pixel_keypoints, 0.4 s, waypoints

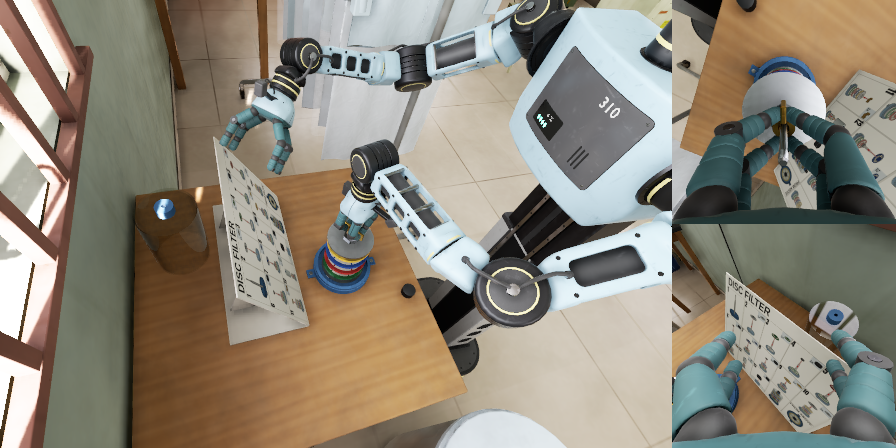R -172 -144 716, -46 88 7, -86 -47 19, 99, tips 19 -58 131, 19 58 131, -19 58 131, -19 -58 131. L 40 12 804, -13 56 82, -66 56 -49, 0, tips 19 7 130, 19 -8 130, -19 -7 130, -19 8 130. Base. Camera 848, 13 -57 -81

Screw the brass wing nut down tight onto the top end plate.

R442316500441414499392375501t500500500i500500500m500500500r500500500 L526458502513505507521507495t500475484i500541464m500539466r500460467 B500500500
